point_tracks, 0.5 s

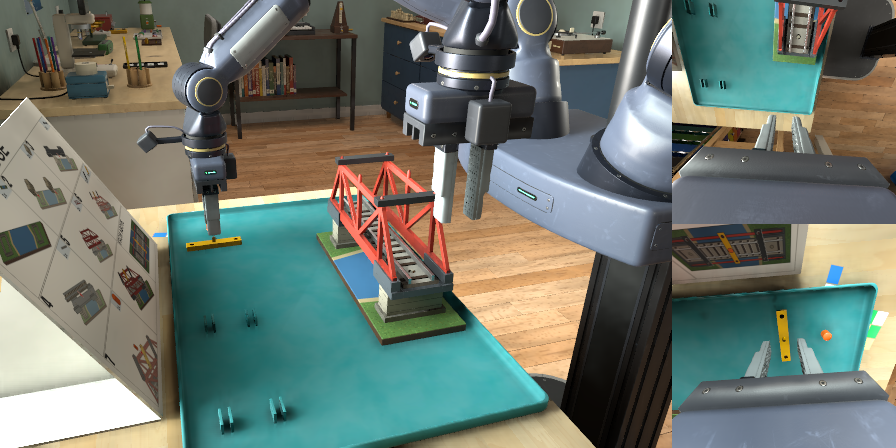R -208 -4 941, -1 91 42, -30 -40 86, 38. L 122 -17 559, -1 91 42, 96 -11 27, 22. Base. Camera 444, 1 -91 -42
0: (205.0, 152.1, 0.891)
1: (213.3, 227.8, 0.916)
2: (209.4, 214.2, 0.966)
10: (470.8, 84.7, 0.510)
11: (476.0, 204.1, 0.565)
12: (437.8, 208.4, 0.554)
base: (0.000, 0.000, 0.000)

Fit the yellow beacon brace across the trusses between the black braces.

0: (206.8, 169.7, 0.904)
1: (213.6, 239.0, 0.945)
2: (212.2, 234.0, 0.963)
10: (470.8, 84.7, 0.510)
11: (476.0, 204.1, 0.565)
12: (437.9, 208.4, 0.554)
